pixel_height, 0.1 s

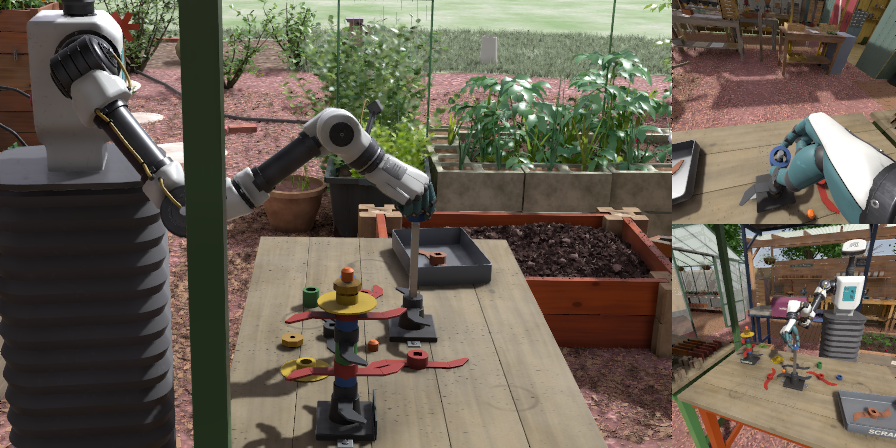R 156 549 1760, 25 87 43, 87 0 -49, 17, tips 16 24 124, 15 66 125, 6 45 63, -10 43 56, -22 42 51. Base. Camera 788, 0 31 95, 100 -1 0

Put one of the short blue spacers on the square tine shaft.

R415223216500500500485t500508499i501493498m500500500r500500500l500500500
